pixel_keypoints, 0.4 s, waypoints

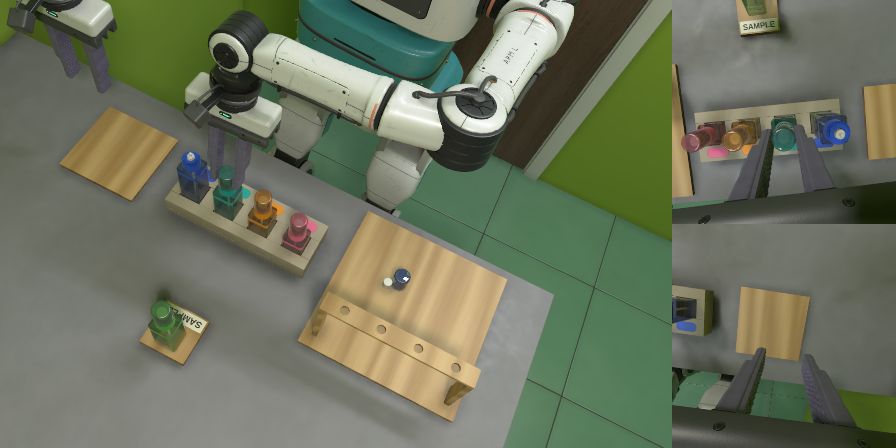R -393 -235 995, -13 45 88, -89 -44 10, 47. L -172 -78 993, -19 58 79, -91 -41 8, 27. Base. Camera 1008, 13 -46 -88

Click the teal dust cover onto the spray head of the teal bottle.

R234194500271291499235264499 L396346501375415501408437501 B500500500
